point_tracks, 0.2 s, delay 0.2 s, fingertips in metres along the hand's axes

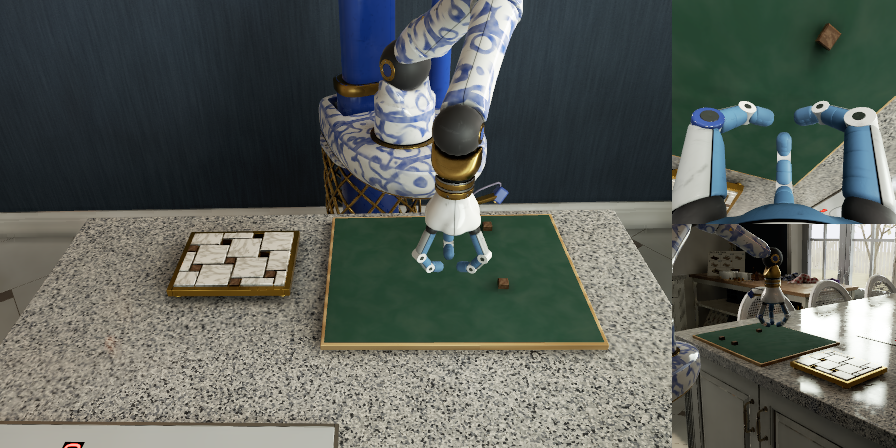R 191 71 1010, 5 82 56, -10 57 -82, 26, tips 0 -21 132, 19 10 133, -18 10 133. Base. Camera 694, -5 -82 -56
0: (452.1, 205.2, 0.943)
1: (447.5, 256.6, 1.029)
2: (449.0, 273.6, 0.991)
3 thumb: (0.000, -0.021, 0.132)
4 index: (0.019, 0.010, 0.133)
5 middle: (-0.018, 0.010, 0.133)
base: (0.000, 0.000, 0.000)

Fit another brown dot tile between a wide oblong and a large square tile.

0: (503.3, 211.1, 0.939)
1: (495.1, 262.1, 1.026)
2: (498.2, 279.5, 0.988)
4 index: (0.019, 0.010, 0.132)
5 middle: (-0.019, 0.010, 0.133)
